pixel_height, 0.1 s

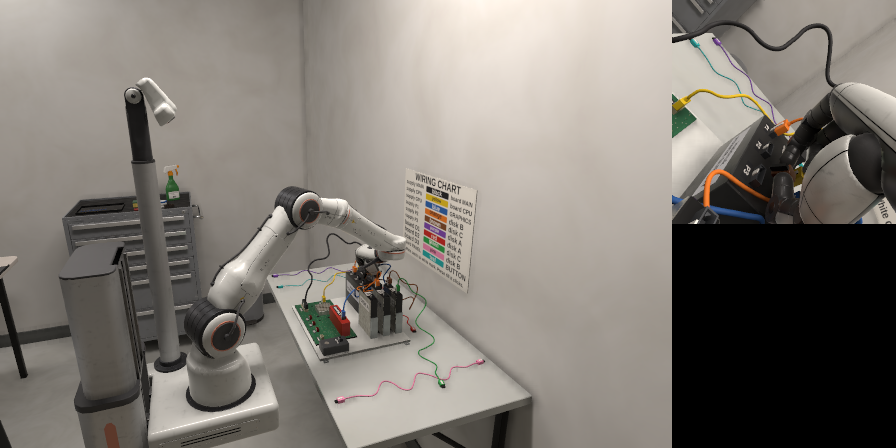R 119 667 1481, 7 92 40, -45 -32 83, 0, tips 24 52 154, 26 80 156, 9 62 96, -14 57 85, -30 57 77. Base. Camera 814, 0 29 96, 100 1 0

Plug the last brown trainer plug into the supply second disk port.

R367276147t502512494i502487493m500500496r500501496l500501498 B500500500
